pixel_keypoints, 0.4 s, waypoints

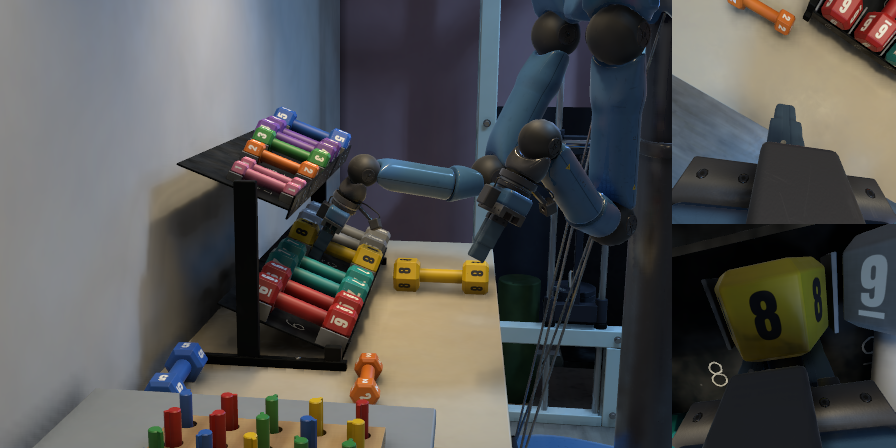R -44 65 2098, -48 84 24, 14 -20 97, 37. L 252 51 1580, -47 88 7, -23 -20 95, 0. Base. Camera 587, 0 -98 -21

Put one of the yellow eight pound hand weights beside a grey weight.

R505478501478547498482537503 L672452500637539500641543500 B500500500
